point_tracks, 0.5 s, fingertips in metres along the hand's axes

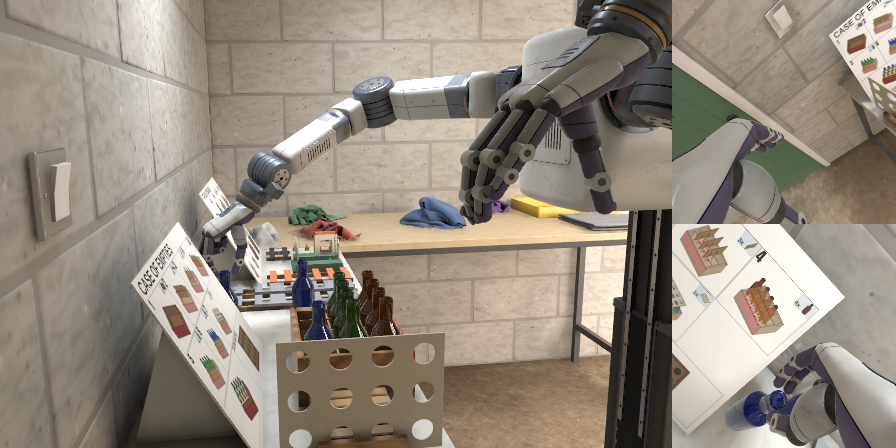R -228 93 1202, 0 98 19, -93 7 -37, 26, tips 15 26 124, 24 67 125, 6 67 125, -10 40 66, -21 39 60. L 172 -18 496, 2 98 19, 99 -4 12, 96, tips 15 12 123, 21 -106 124, 4 -106 125, -13 -107 122, -28 -104 102. Base. Camera 467, -2 -98 -19
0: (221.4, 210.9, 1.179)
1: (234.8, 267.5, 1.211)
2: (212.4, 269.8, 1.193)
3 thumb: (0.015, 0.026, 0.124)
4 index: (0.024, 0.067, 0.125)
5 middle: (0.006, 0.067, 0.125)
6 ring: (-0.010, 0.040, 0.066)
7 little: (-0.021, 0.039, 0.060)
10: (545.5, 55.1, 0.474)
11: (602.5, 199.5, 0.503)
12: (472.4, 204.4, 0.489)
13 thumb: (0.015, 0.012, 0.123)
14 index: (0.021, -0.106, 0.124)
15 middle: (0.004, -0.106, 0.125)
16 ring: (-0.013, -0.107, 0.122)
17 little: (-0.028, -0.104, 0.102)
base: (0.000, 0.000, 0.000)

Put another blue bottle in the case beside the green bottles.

0: (221.9, 216.6, 1.182)
1: (229.6, 273.6, 1.209)
2: (218.3, 274.7, 1.200)
3 thumb: (0.015, 0.033, 0.124)
4 index: (0.024, 0.059, 0.125)
5 middle: (0.006, 0.061, 0.125)
10: (545.8, 54.7, 0.474)
11: (602.8, 199.1, 0.504)
12: (472.7, 204.0, 0.489)
